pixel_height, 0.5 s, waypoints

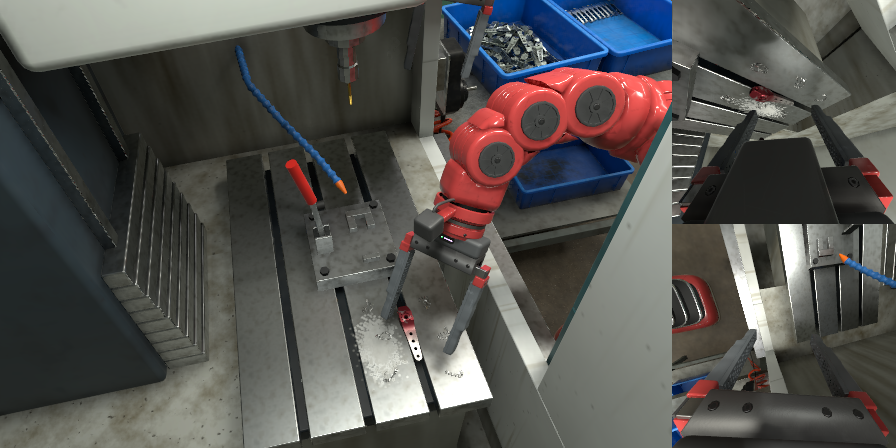R 121 447 716, -21 96 -19, -98 -20 9, 80. L 56 581 333, -34 82 -47, 81 0 -59, 80. Camera 619, -7 75 66, 100 9 0

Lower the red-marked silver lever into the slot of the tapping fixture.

R437064172 L427332017504500497500
